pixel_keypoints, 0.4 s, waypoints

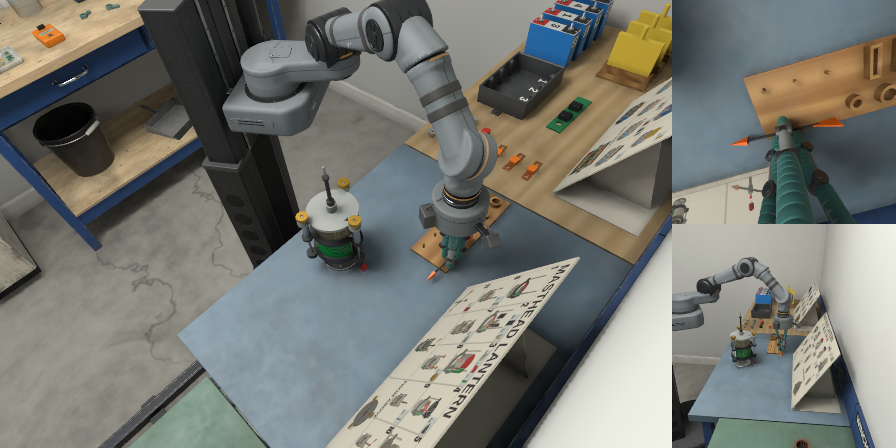R 244 70 938, 12 61 78, 30 -78 56, 14. Base. Camera 1667, -12 -61 -78

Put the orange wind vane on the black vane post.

R598424380594495397596483390 B500500500
